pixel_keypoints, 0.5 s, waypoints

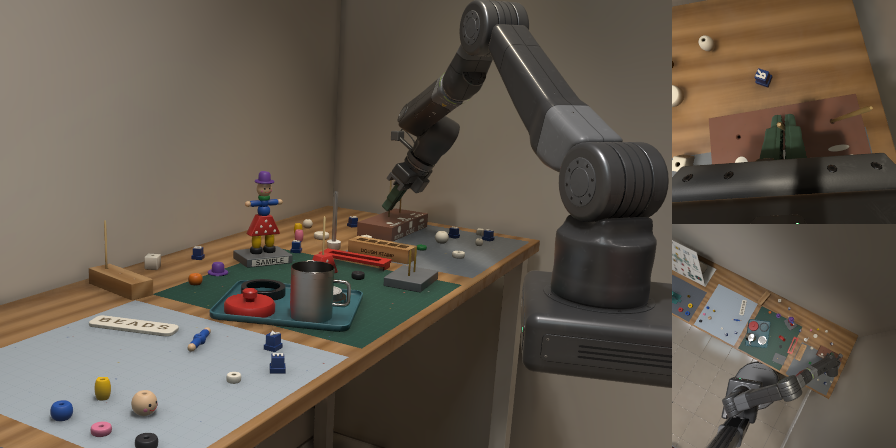R 128 -47 1950, -48 72 50, 58 -17 80, 3. Base. Camera 458, 4 -97 -23

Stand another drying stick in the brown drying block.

R578417501549474502553472499 B500500500
